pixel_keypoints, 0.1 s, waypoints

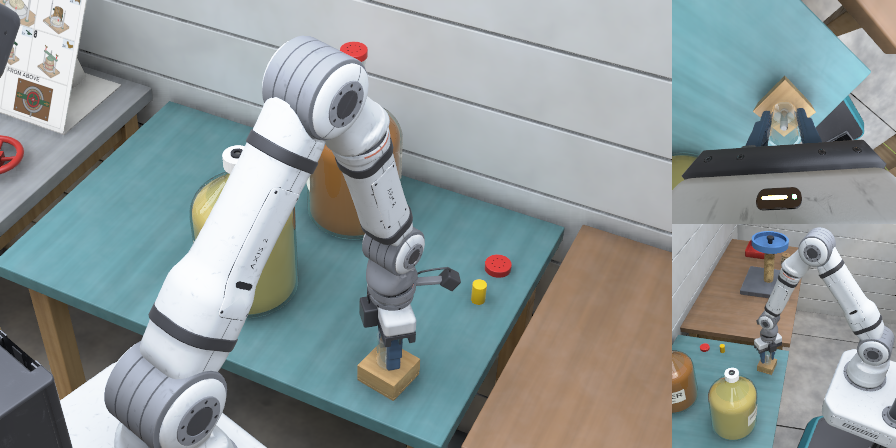R 82 195 1721, 1 75 66, 22 65 -73, 37. Camera 1353, -1 -75 -67

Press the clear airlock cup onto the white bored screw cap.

R546542474540612474548645477
